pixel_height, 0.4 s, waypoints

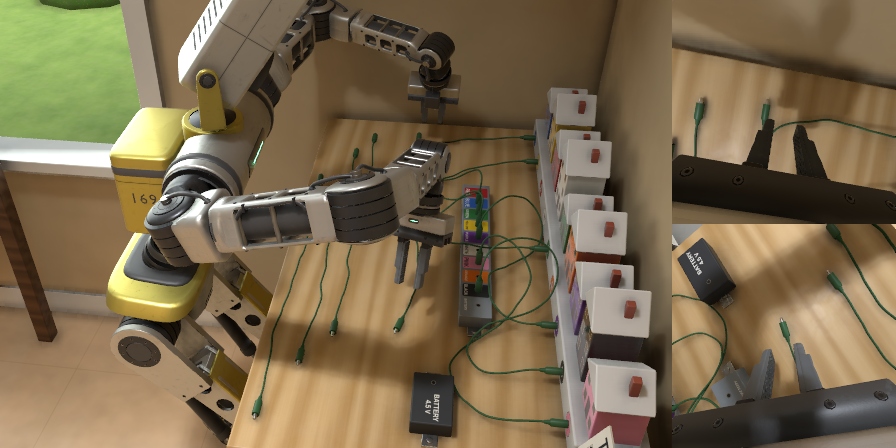R 112 871 975, -15 90 -40, -87 8 49, 25. L 209 874 1538, 6 93 35, 98 1 -20, 25. Base. Camera 951, -1 61 79, 100 2 0

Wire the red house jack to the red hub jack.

R401303049486489517500 L420122048498475498500 B500500500
